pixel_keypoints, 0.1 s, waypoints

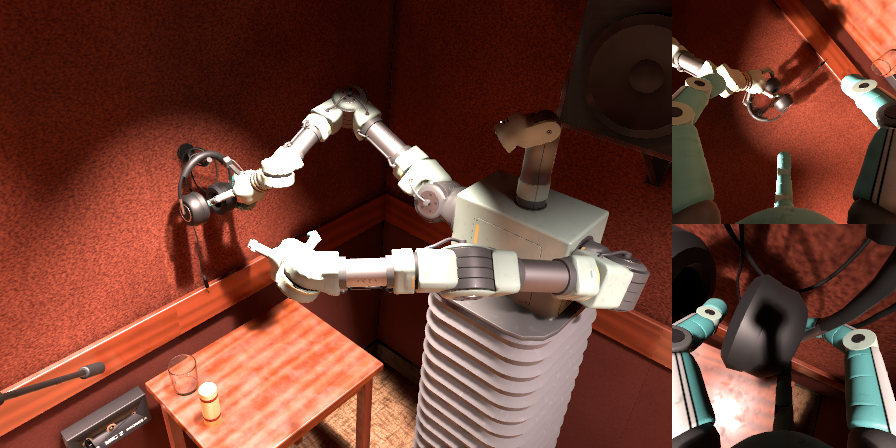R -297 -75 1636, -65 23 73, 67 -29 68, 68, tips 0 -68 146, 25 14 147, -25 14 147. L -106 68 1227, -21 -7 97, 12 99 10, 122, tips 0 69 146, 60 -35 146, -60 -34 146. Camera 1333, 0 -84 -55

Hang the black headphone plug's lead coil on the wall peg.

R419439500383464498409450502t500500500i500501500m500500500 L457560500453598501444495499t500500500i499500500m500500500
